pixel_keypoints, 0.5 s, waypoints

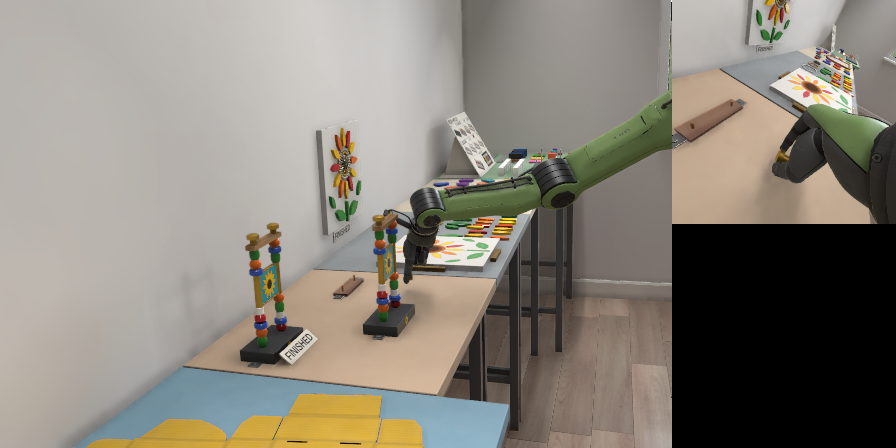R 171 122 1694, -16 95 26, 18 -24 96, 10, tips 16 29 124, 16 63 125, 7 44 63, -10 42 56. Base. Camera 554, -6 -97 -22

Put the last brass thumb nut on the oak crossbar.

R581473481561544486561540481t501512497i502489497m500500500r500500500 B500500500
